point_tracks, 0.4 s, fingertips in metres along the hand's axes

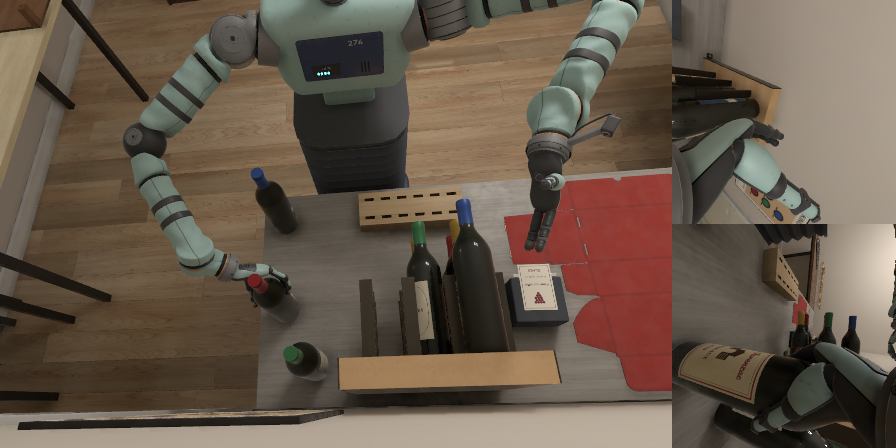R -155 171 1009, 36 84 41, 91 -42 5, 69, tips 13 -2 105, 18 80 105, 3 79 105. L 291 -11 600, -51 48 -72, -11 -86 -50, 81, tips 12 11 103, 18 -89 104, 3 -89 106. Base. Camera 1140, -12 -39 -91
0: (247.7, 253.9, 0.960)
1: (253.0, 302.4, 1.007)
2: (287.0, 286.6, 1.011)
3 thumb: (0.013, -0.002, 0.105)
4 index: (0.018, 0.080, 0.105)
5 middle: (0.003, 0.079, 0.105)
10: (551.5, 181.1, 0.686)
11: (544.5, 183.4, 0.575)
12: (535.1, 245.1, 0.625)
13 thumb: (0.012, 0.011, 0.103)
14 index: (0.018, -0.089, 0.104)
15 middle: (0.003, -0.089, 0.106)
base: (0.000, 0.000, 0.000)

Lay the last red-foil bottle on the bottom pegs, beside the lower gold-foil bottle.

0: (256.5, 243.4, 0.934)
1: (261.5, 292.6, 0.981)
2: (290.8, 280.1, 0.989)
3 thumb: (0.013, 0.025, 0.106)
4 index: (0.017, 0.054, 0.103)
5 middle: (0.003, 0.064, 0.103)
10: (551.1, 181.8, 0.686)
11: (544.0, 184.2, 0.575)
12: (534.6, 245.8, 0.625)
13 thumb: (0.013, 0.010, 0.103)
14 index: (0.017, -0.089, 0.104)
15 middle: (0.003, -0.090, 0.106)
